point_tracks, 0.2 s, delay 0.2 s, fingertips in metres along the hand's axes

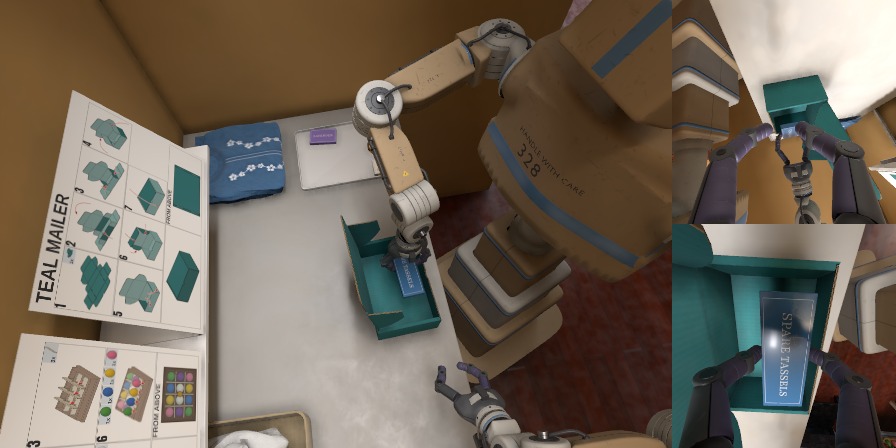R 176 104 1082, 8 48 88, 98 -21 3, 49, tips 0 -31 146, 0 34 146. L 250 312 903, -19 -27 94, -98 13 -16, 26, tips 0 21 146, 0 -21 147. Base. Camera 1942, -9 -45 -89
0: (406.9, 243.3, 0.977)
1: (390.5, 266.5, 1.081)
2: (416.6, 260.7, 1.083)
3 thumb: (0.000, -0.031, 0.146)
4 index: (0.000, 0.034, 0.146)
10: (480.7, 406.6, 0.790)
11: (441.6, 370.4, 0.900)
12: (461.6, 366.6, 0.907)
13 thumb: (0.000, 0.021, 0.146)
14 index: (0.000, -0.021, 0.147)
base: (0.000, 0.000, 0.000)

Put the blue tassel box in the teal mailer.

0: (396.8, 268.2, 1.028)
1: (385.1, 286.4, 1.134)
2: (404.6, 281.9, 1.135)
3 thumb: (0.000, -0.020, 0.143)
4 index: (0.000, 0.014, 0.142)
10: (480.5, 406.1, 0.791)
11: (441.5, 370.1, 0.900)
12: (461.5, 366.2, 0.908)
